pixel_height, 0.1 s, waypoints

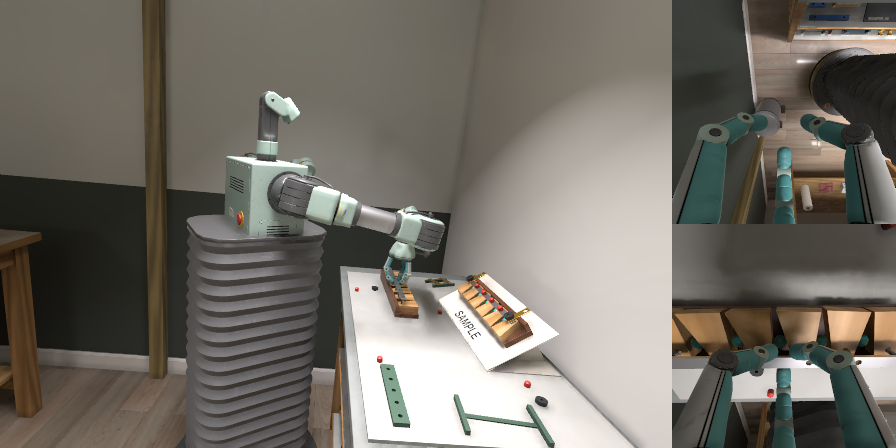R 272 470 1289, -5 100 -1, -49 -3 -87, 19, tips 0 -17 145, 14 8 145, -18 10 146. L -126 349 1653, 0 100 0, 51 0 -86, 44, tips 0 30 147, 25 -15 146, -26 -15 147. Base. Camera 547, 2 21 98, 100 -9 0

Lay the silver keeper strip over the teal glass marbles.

R396281069500500500485t500502499i497501499m505496498 L301219197500500500501t500500499i500500500m500500500 B500500499
